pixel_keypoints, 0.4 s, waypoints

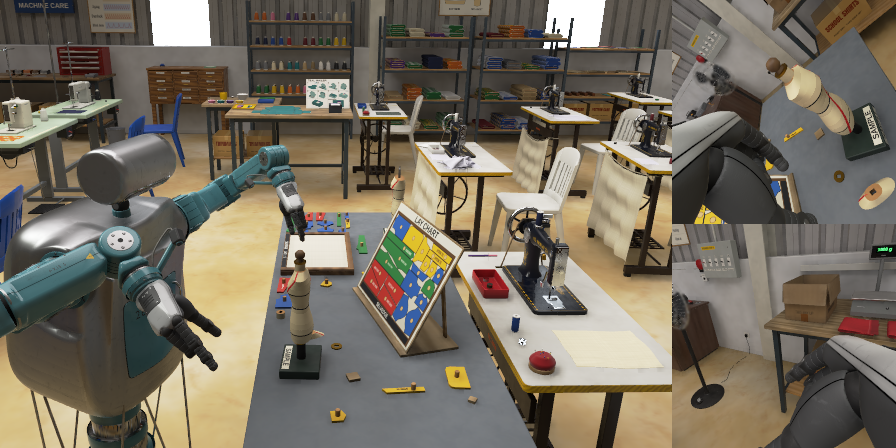R -196 193 943, 70 64 31, 14 30 -94, 63, tips 15 -6 125, 15 100 126, 6 44 74. L -108 25 1633, 16 92 36, -46 -26 85, 32, tips 15 -14 125, 15 -80 126, 6 -44 75. Base. Camera 854, 1 -94 -33

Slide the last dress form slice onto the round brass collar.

R316612500378661502374701497t500500500i500500500m500500499 L455534527460588524466595529t500500500i500500500m500500500 B500500500
